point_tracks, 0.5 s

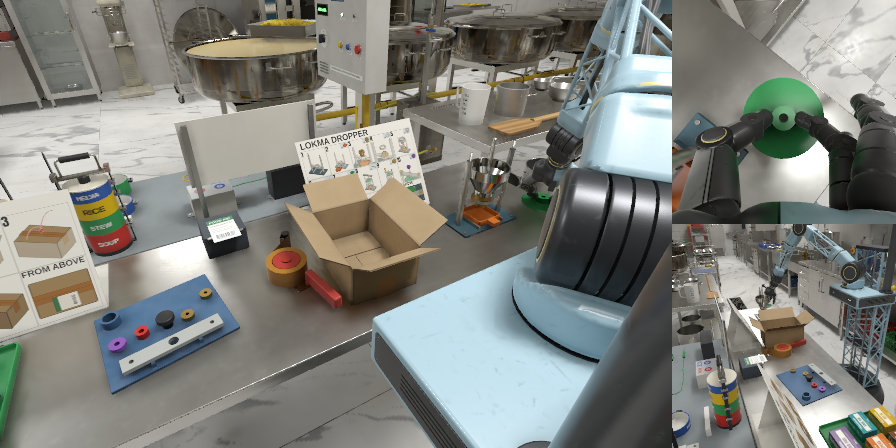R 667 -90 1182, 24 48 85, 89 23 -38, 27, tips 0 -27 175, 30 95 176, 0 24 177, -30 95 176. Camera 1470, -3 -83 -56
0: (552.9, 172.6, 1.081)
1: (535.0, 193.3, 1.191)
2: (551.4, 196.3, 1.173)
3: (0.000, -0.027, 0.175)
4: (0.030, 0.095, 0.176)
5: (0.000, 0.024, 0.177)
6: (-0.030, 0.095, 0.176)

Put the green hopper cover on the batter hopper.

0: (555.7, 142.6, 0.983)
1: (538.7, 168.6, 1.091)
2: (551.0, 170.6, 1.079)
3: (0.000, -0.015, 0.172)
5: (0.000, 0.005, 0.170)
